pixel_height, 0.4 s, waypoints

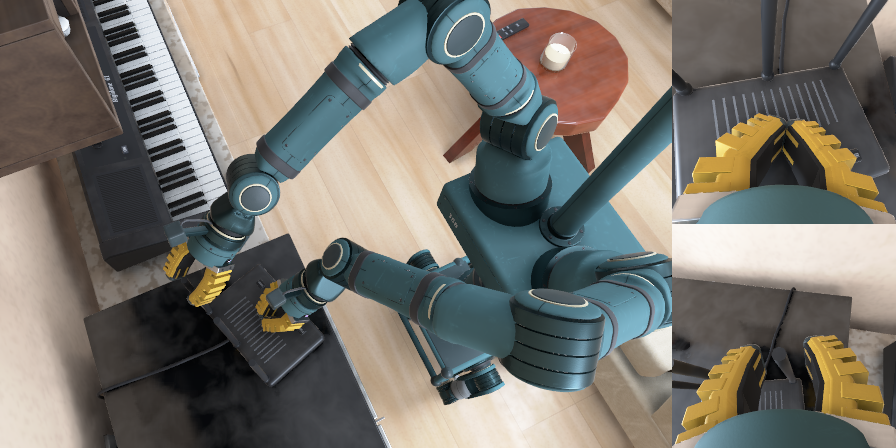R -224 786 246, -56 63 -54, -69 0 72, 35. L -115 924 228, -70 66 -26, -35 0 94, 0. Camera 968, 0 92 40, 100 0 0

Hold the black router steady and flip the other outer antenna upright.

R189280184500500500498 L268315043500500499501
